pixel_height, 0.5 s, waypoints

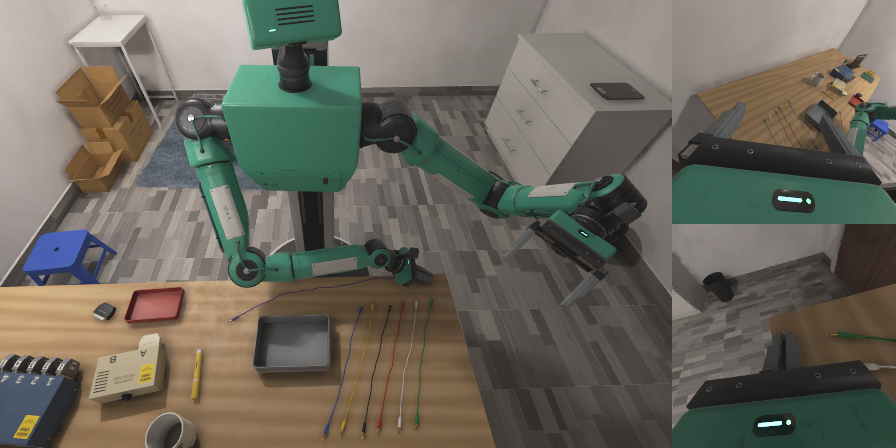R 299 909 529, 85 53 -7, -8 0 -100, 7. L 372 520 301, -72 41 -56, -65 -11 75, 110. Camera 923, 0 77 64, 100 0 0

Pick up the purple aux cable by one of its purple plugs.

R425271053500500501493 L537277404
